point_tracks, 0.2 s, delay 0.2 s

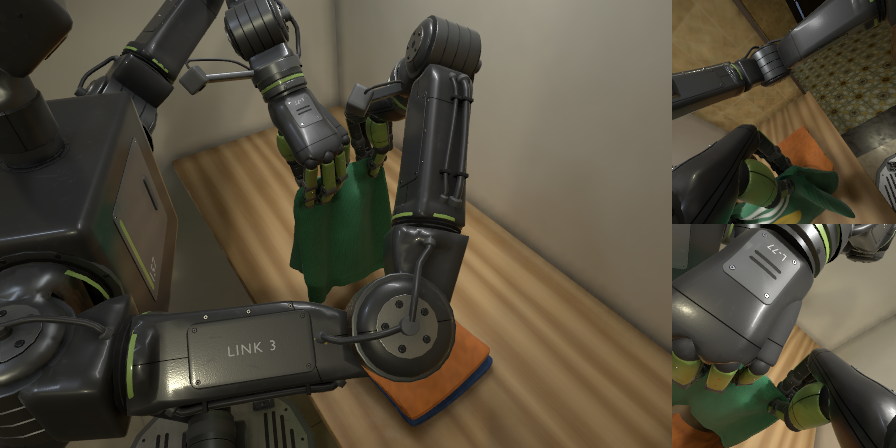R 50 -92 678, 5 72 69, -60 -53 60, 2, tips 20 33 125, 21 51 126, 3 49 125, -13 47 122, -27 49 110. L -34 -38 619, 6 73 68, -60 -52 61, 3, tips 11 -33 125, 21 -50 126, 6 -51 126, -13 -49 122, -27 -49 109. Base. Camera 661, -5 -73 -68
0: (368.3, 88.0, 0.595)
1: (372.6, 165.3, 0.671)
2: (363.3, 158.8, 0.684)
3: (0.020, 0.033, 0.125)
4: (0.021, 0.051, 0.126)
5: (0.003, 0.049, 0.125)
6: (-0.013, 0.047, 0.122)
7: (-0.027, 0.049, 0.110)
10: (300.0, 118.0, 0.537)
11: (305.4, 191.4, 0.626)
12: (314.8, 199.3, 0.612)
13: (0.011, -0.033, 0.125)
14: (0.021, -0.050, 0.126)
15: (0.006, -0.051, 0.126)
16: (-0.013, -0.049, 0.122)
17: (-0.027, -0.049, 0.109)
base: (0.000, 0.000, 0.000)

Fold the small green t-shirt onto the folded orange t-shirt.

0: (367.0, 87.5, 0.595)
1: (371.2, 164.6, 0.672)
2: (362.3, 158.8, 0.683)
3: (0.019, 0.067, 0.110)
4: (0.019, 0.031, 0.117)
5: (0.005, 0.043, 0.121)
7: (-0.028, 0.049, 0.110)
10: (300.9, 118.4, 0.535)
11: (306.5, 192.7, 0.623)
12: (315.3, 199.4, 0.611)
13: (0.018, -0.067, 0.110)
14: (0.019, -0.032, 0.117)
15: (0.005, -0.041, 0.121)
16: (-0.013, -0.047, 0.121)
17: (-0.028, -0.049, 0.109)
